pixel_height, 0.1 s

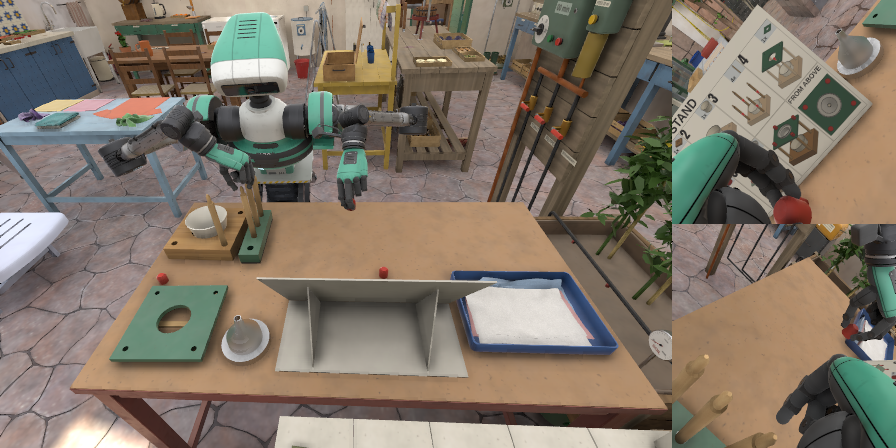R -278 466 748, -1 100 0, 99 1 16, 12, tips 15 28 124, 15 66 125, 6 44 74, -10 41 66, -21 39 60. L 21 496 696, 11 99 -12, 22 10 97, 17, tips 15 -29 124, 24 -60 125, 6 -61 125, -10 -43 56, -22 -42 51. Base. Camera 696, -2 63 77, 100 3 0

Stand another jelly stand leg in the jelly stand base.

R242187220500500500501t499499500i500500500m500500499r500500500l500500500 L349201200500500500486t502479493i498509497m500510496r500500500l500500500 B500500500
